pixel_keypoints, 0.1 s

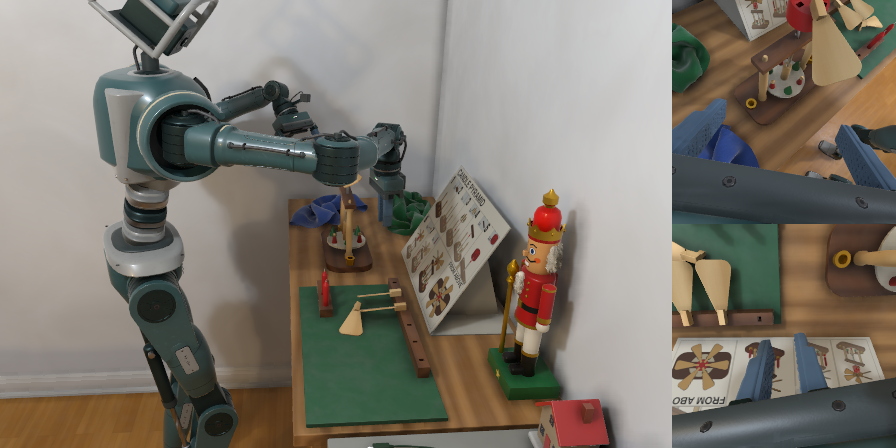R 120 -13 1489, 0 91 41, -28 -39 87, 22. L -83 -208 1762, 45 88 -16, -73 26 -63, 110. Base. Camera 773, 1 -92 -40

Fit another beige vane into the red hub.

R551449484552524485547513486 L453340500 B500500500
